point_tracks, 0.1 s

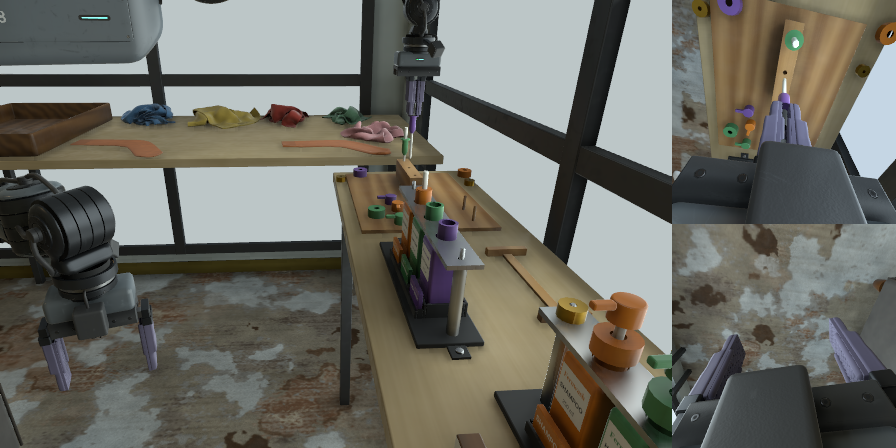R -300 188 596, -1 92 40, -93 14 -34, 94. L 177 -263 1031, -1 92 40, 100 -3 7, 7. Base. Camera 1163, 1 -92 -40
0: (88.7, 287.4, 0.548)
1: (153.9, 355.1, 0.615)
2: (58.9, 376.5, 0.577)
10: (416.7, 51.6, 0.983)
11: (418.3, 107.7, 1.032)
12: (406.9, 107.8, 1.030)
base: (0.000, 0.000, 0.000)

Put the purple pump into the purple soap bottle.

0: (88.6, 287.3, 0.548)
1: (153.8, 355.0, 0.615)
2: (58.7, 376.4, 0.576)
10: (419.5, 40.7, 0.944)
11: (419.4, 99.5, 0.993)
12: (410.5, 99.6, 0.991)
